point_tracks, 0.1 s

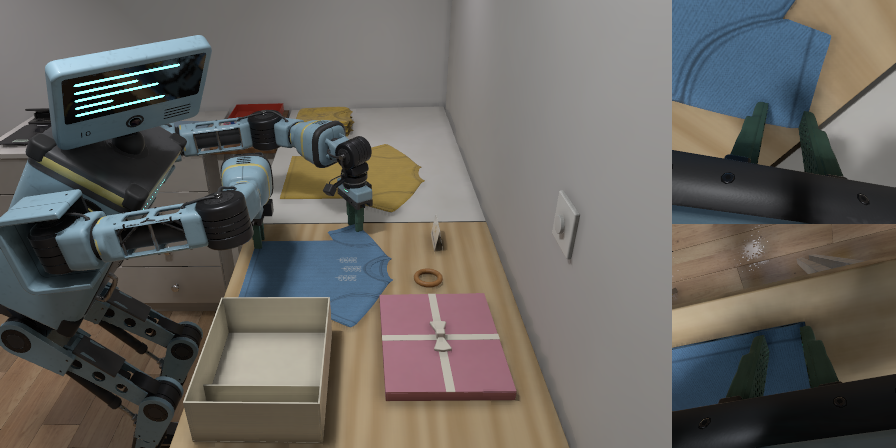R -202 41 1473, 4 87 50, 4 -50 87, 32. L 53 -1 1525, 4 87 50, -45 -43 78, 32. Base. Camera 1581, -4 -87 -50
0: (252.9, 198.2, 1.413)
1: (256.6, 243.9, 1.451)
2: (259.7, 233.6, 1.496)
10: (353.3, 182.9, 1.465)
11: (349.9, 218.6, 1.546)
12: (359.1, 226.7, 1.505)
base: (0.000, 0.000, 0.000)

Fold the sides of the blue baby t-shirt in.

0: (253.0, 199.3, 1.414)
1: (256.8, 245.0, 1.452)
2: (259.8, 234.6, 1.496)
10: (353.3, 184.0, 1.467)
11: (349.9, 219.6, 1.547)
12: (359.1, 227.8, 1.507)
